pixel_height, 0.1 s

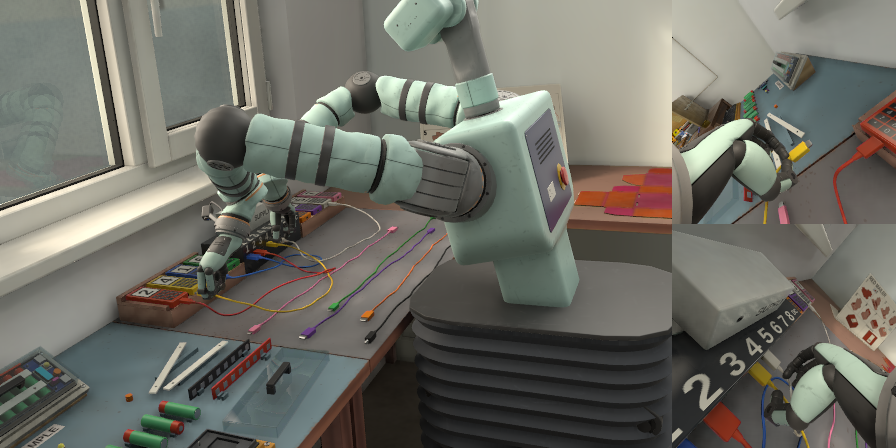R -162 524 1562, -9 100 -2, 39 6 92, 11, tips 15 23 91, 15 56 92, 6 36 60. L -264 505 1216, -11 99 4, 35 0 94, 0, tips 14 -33 91, 16 -45 92, 5 -38 52. Base. Camera 573, -2 30 95, 100 8 0

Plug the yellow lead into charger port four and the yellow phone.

R290231069500509500499t499500500i500499500m499500503 L213296068t502484489i503515490m500500500 B500500500
